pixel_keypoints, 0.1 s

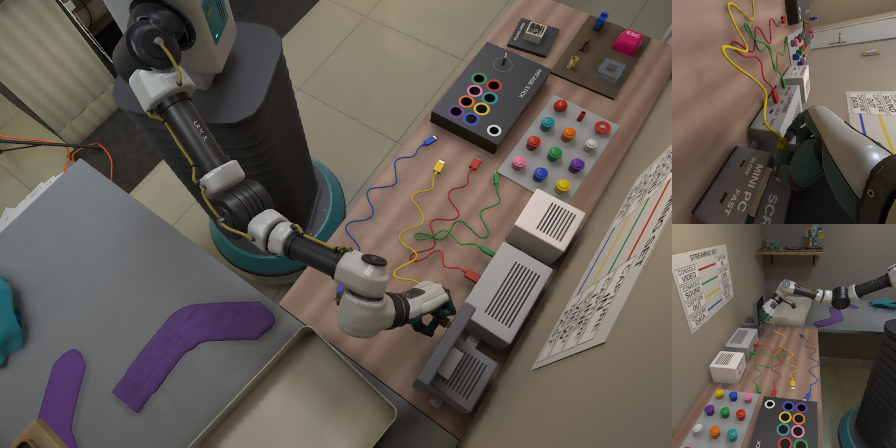R 212 192 890, 61 64 47, 58 -76 29, 7, tips 19 31 106, 18 62 108, 7 45 63, -10 43 55, -22 42 50. Base. Camera 1012, -9 -41 -91

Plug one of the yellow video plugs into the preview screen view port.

R575594499606652497610639495t500517491i504483489m500500500r500500500l500500500 B500500500
